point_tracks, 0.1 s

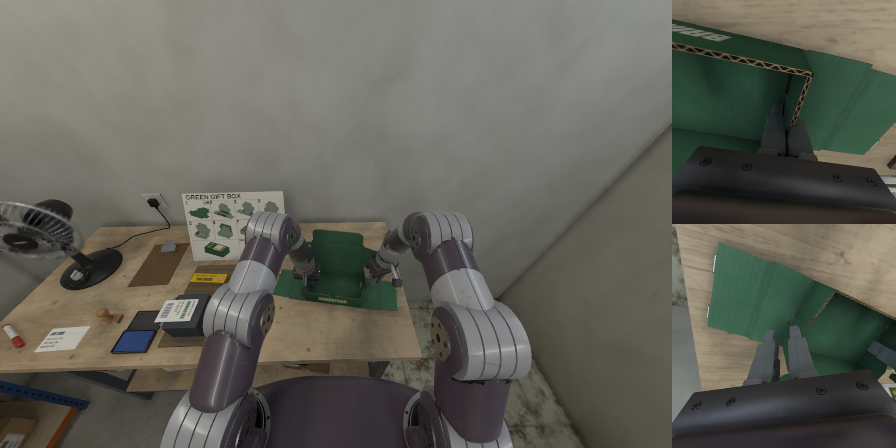R 142 208 830, -17 70 70, -89 19 -41, 17. L -105 238 909, 3 63 78, -99 -8 10, 6. Base. Camera 818, 0 -72 -69
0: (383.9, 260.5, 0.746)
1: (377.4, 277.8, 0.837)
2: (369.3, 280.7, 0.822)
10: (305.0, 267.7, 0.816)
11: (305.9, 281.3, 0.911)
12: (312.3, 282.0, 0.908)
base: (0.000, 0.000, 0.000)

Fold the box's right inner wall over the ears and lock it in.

0: (396.0, 264.3, 0.738)
1: (384.4, 281.1, 0.827)
2: (379.2, 280.6, 0.823)
10: (303.4, 267.5, 0.817)
11: (306.6, 281.4, 0.911)
12: (311.4, 281.8, 0.908)
